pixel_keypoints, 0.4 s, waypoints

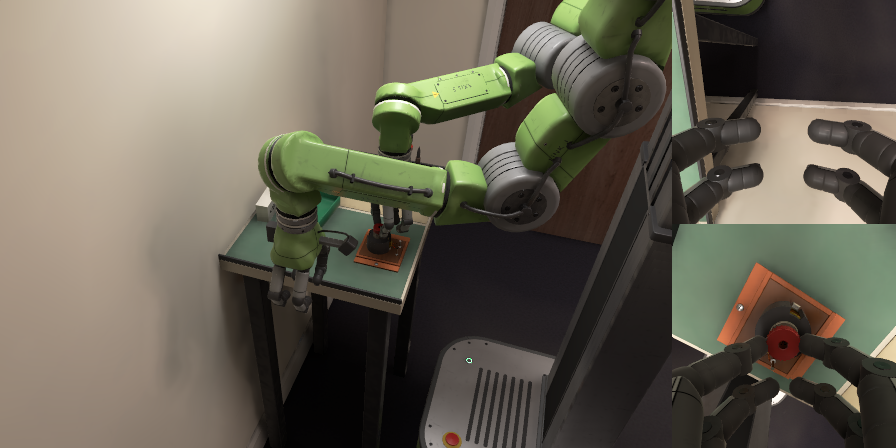R 105 1 1086, 1 77 64, -24 -62 75, 21, tips 18 -18 147, 18 18 146, -18 12 144, -18 -12 144. L -56 111 898, 0 77 64, -31 61 -73, 31, tips 18 23 131, 18 -23 131, -18 -22 130, -18 23 130. Base. Camera 761, 0 -77 -64

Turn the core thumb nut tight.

R553433488546512496554504481t501511496i500486495m500493498r500507497 L462517500459615502469586498t500500500i500499500m500500500r500500500 B500500500
